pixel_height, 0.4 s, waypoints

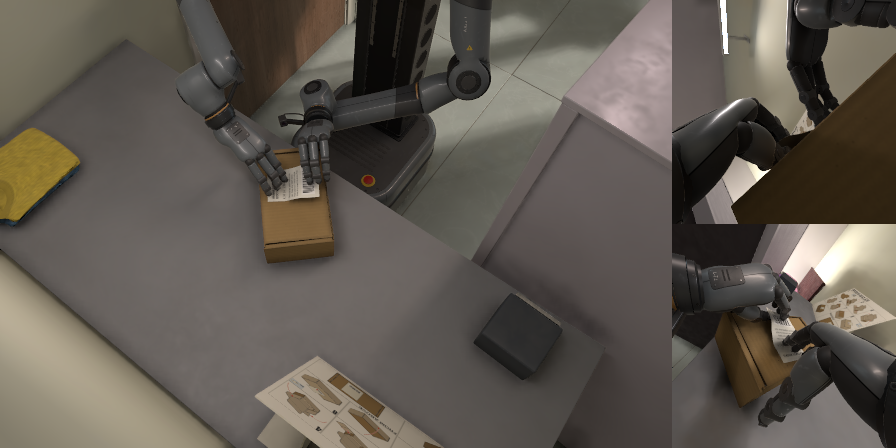R -149 1060 669, 14 99 -8, 70 -15 -70, 96, tips 17 -13 122, 29 106 123, 6 108 125, -18 107 121. L -35 1044 632, 11 42 -90, 12 89 43, 0, tips 17 -38 123, 24 -53 124, 6 -52 124, -13 -48 121. Base. Camera 1146, 1 89 45, 100 -1 0

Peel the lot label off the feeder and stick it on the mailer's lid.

R261167080503500502500t499501500i500499500m500495502r500500499 L310178108504508481504t500504500i500496500m500496500r500496500 B500500499
